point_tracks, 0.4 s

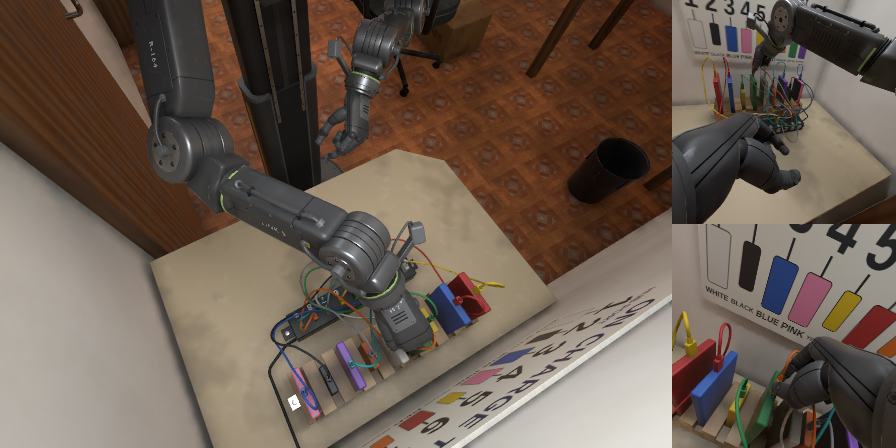R 127 156 556, 29 31 90, 42 81 -42, 0, tips 15 35 103, 13 52 107, 6 38 52, -8 36 47, -18 35 43. L -22 -145 681, -71 51 48, -42 -86 29, 12, tips 12 -22 105, 13 -57 105, 5 -36 62, -9 -34 56, -18 -33 50. Base. Camera 759, 1 -43 -90
0: (408.4, 318.1, 0.448)
1: (413.7, 317.9, 0.560)
2: (420.3, 329.8, 0.552)
3: (0.015, 0.035, 0.103)
4: (0.013, 0.052, 0.107)
5: (0.006, 0.038, 0.052)
6: (-0.008, 0.036, 0.047)
7: (-0.018, 0.035, 0.043)
10: (371.7, 104.2, 0.623)
11: (320.0, 139.8, 0.686)
12: (326.9, 153.3, 0.677)
13: (0.012, -0.022, 0.105)
14: (0.013, -0.057, 0.105)
15: (0.005, -0.036, 0.062)
16: (-0.009, -0.034, 0.056)
17: (-0.018, -0.033, 0.050)
base: (0.000, 0.000, 0.000)

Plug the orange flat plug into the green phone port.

0: (406.8, 317.2, 0.454)
1: (412.0, 316.6, 0.567)
2: (418.7, 328.7, 0.558)
3: (0.018, 0.066, 0.084)
4: (0.022, 0.010, 0.081)
6: (-0.009, 0.035, 0.047)
7: (-0.018, 0.034, 0.043)
10: (371.8, 104.7, 0.623)
11: (320.1, 140.2, 0.686)
12: (327.1, 153.8, 0.677)
13: (0.012, -0.022, 0.104)
